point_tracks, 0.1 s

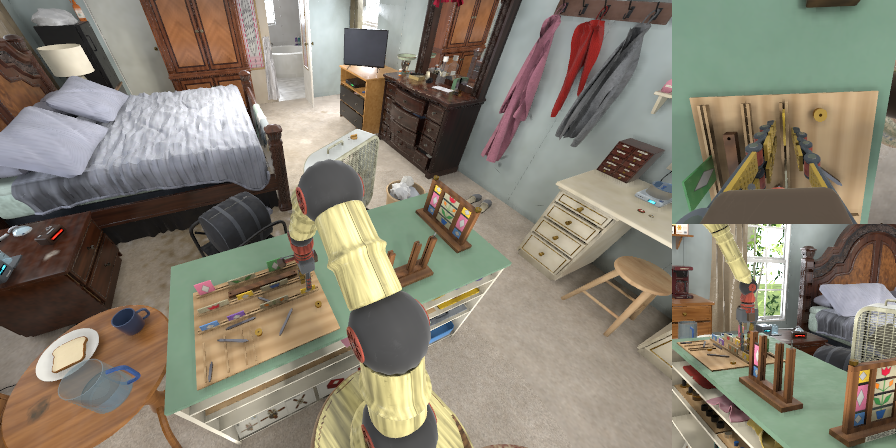R -115 232 1013, -1 72 69, 41 63 -66, 24. Base. Camera 949, 0 -72 -69
0: (303.7, 262.9, 0.930)
1: (304.3, 277.1, 1.028)
2: (308.0, 285.9, 0.998)
base: (0.000, 0.000, 0.000)

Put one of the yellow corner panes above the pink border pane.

0: (304.0, 264.0, 0.936)
1: (304.6, 278.0, 1.033)
2: (308.2, 286.8, 1.004)
